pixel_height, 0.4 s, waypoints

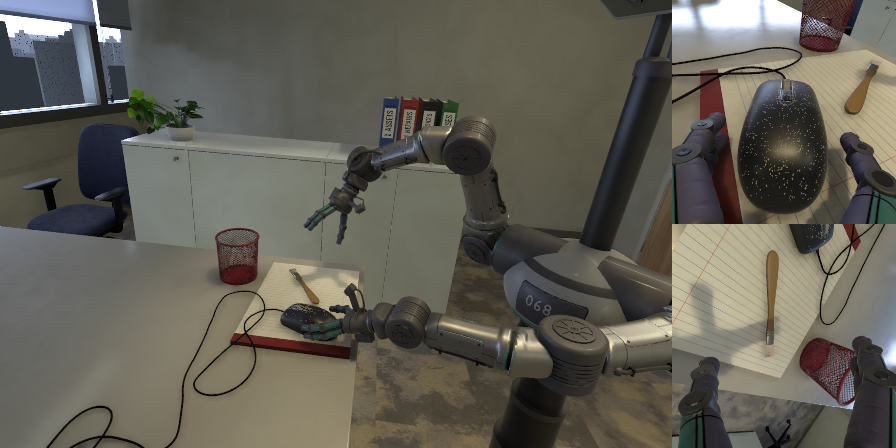R -2 343 776, -45 84 -30, -68 -54 -50, 83, tips 0 -50 96, 8 50 97, -8 50 97. L 0 435 593, -80 37 47, 51 2 86, 76, tips 0 44 96, 8 -43 97, -8 -43 97. Camera 469, 2 38 92, 100 -6 0

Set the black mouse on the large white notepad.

R324232125t500500500i500500500m500500499 L338297093500500500507t500505500i500494500m500494500
